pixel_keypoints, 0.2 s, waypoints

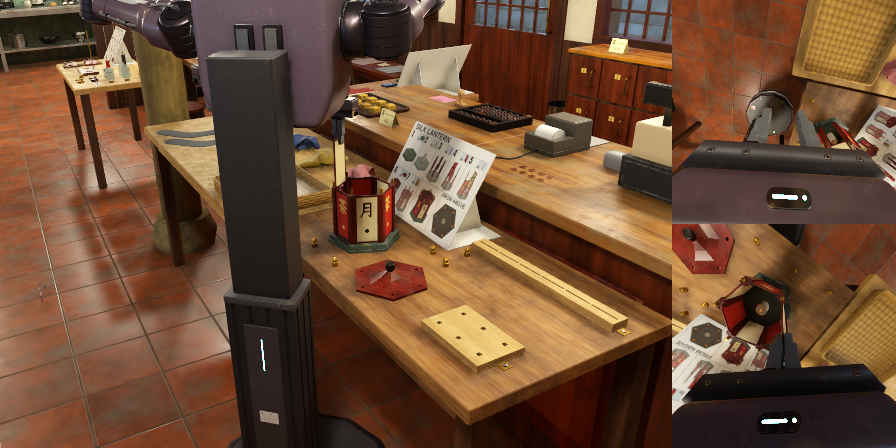R 9 -242 1800, 4 91 41, -90 -15 41, 2. L -343 -342 1811, 4 91 41, 82 -27 51, 36. Base. Camera 826, -4 -91 -41

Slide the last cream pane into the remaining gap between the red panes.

R500325506504387507501386505 L376260500 B500500500
